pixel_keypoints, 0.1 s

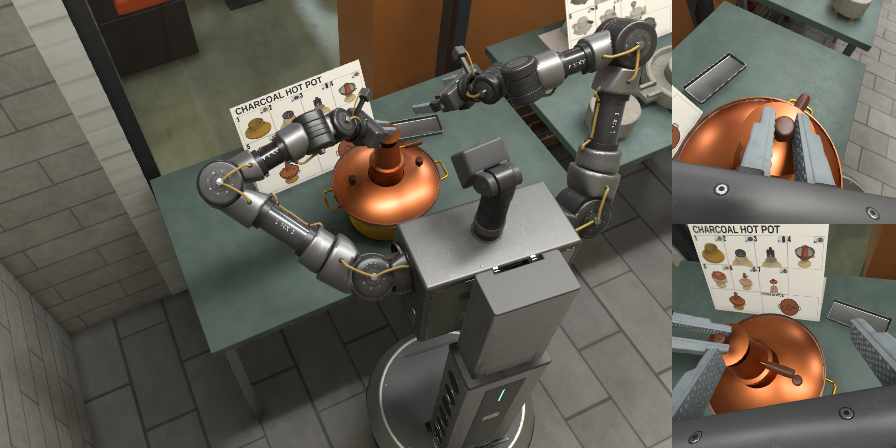R 239 -316 1600, -52 -4 85, 67 -63 39, 110. L 132 -244 1656, 65 -10 75, 62 64 -45, 16. Base. Camera 1623, -4 -55 -83

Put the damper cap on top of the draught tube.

R629297500 L521356502553361504548354499 B500500500
